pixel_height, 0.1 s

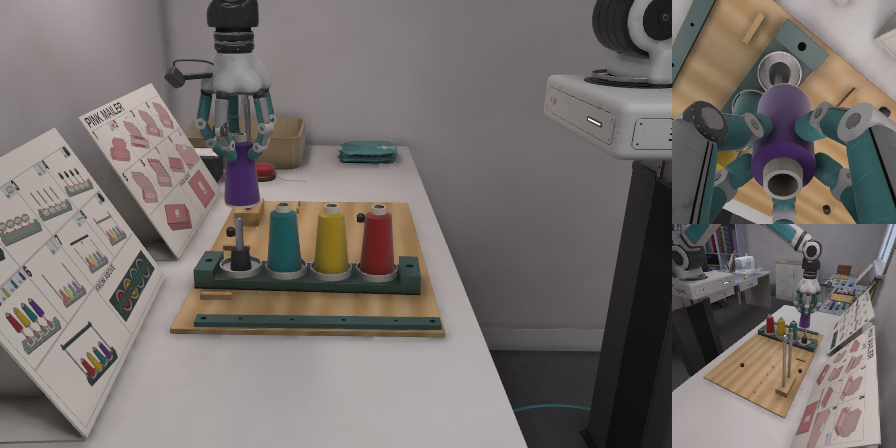R -151 236 977, 0 100 1, 32 -1 95, 38, tips 0 -28 147, 26 -9 146, 16 22 147, -16 22 147, -26 -8 146. Base. Camera 471, 0 35 94, 100 -1 0

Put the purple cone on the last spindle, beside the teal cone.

R235157222500500500485t500514494i484505493m489485492r512483491l517505492 B500500500
